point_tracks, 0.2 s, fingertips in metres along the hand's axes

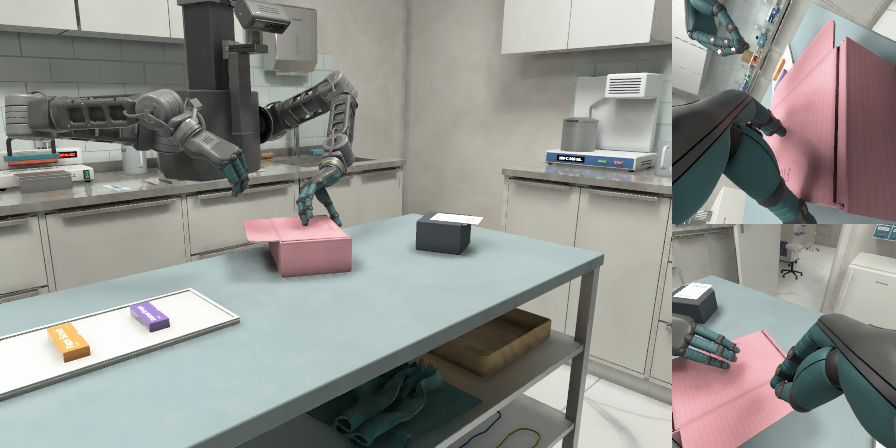R -203 -82 1075, 31 77 57, 81 10 -58, 0, tips 14 45 122, 22 50 125, 4 49 124, -12 51 121. L -36 -7 1193, 20 94 -28, 69 7 72, 96, tips 15 12 123, 21 -95 127, 4 -106 125, -13 -107 121. Base. Camera 356, -1 -97 -24
0: (215.1, 135.9, 1.008)
1: (236.6, 184.2, 1.081)
2: (243.1, 184.7, 1.070)
3 thumb: (0.014, 0.045, 0.122)
4 index: (0.022, 0.050, 0.125)
5 middle: (0.004, 0.049, 0.124)
6 ring: (-0.012, 0.051, 0.121)
10: (310.2, 173.9, 1.227)
11: (336.7, 221.6, 1.235)
12: (301.7, 218.1, 1.152)
13 thumb: (0.015, 0.012, 0.123)
14 index: (0.021, -0.095, 0.127)
15 middle: (0.004, -0.106, 0.125)
16 ring: (-0.013, -0.107, 0.121)
base: (0.000, 0.000, 0.000)

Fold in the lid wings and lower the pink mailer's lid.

0: (219.6, 136.7, 1.023)
1: (234.0, 186.6, 1.094)
2: (241.4, 187.1, 1.085)
3 thumb: (0.016, 0.050, 0.119)
4 index: (0.021, 0.044, 0.122)
5 middle: (0.004, 0.048, 0.123)
10: (309.2, 174.9, 1.226)
11: (336.4, 222.3, 1.235)
12: (301.3, 219.7, 1.152)
14 index: (0.021, -0.096, 0.126)
15 middle: (0.004, -0.105, 0.126)
16 ring: (-0.013, -0.107, 0.122)
